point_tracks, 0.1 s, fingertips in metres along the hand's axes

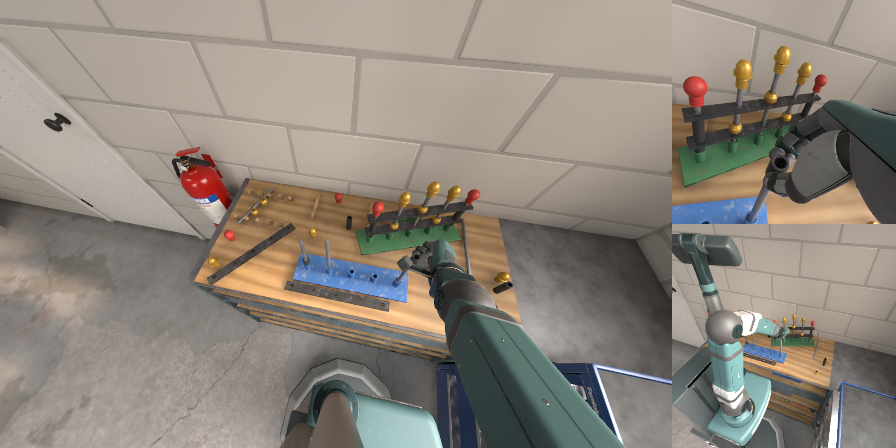R 199 86 558, -27 24 93, 69 -63 36, 13, tips 15 32 124, 23 60 125, 7 61 126. Base. Head 101 58. Camera 759, 0 -53 -85
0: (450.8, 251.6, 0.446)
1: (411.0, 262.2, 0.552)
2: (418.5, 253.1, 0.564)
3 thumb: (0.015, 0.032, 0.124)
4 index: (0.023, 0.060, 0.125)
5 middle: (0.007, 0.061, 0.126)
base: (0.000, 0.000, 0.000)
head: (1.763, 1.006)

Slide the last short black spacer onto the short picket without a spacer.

0: (448.4, 252.1, 0.450)
1: (411.7, 261.3, 0.559)
2: (416.0, 255.6, 0.566)
3 thumb: (0.016, 0.045, 0.120)
4 index: (0.022, 0.054, 0.123)
5 middle: (0.006, 0.054, 0.123)
head: (1.760, 1.006)
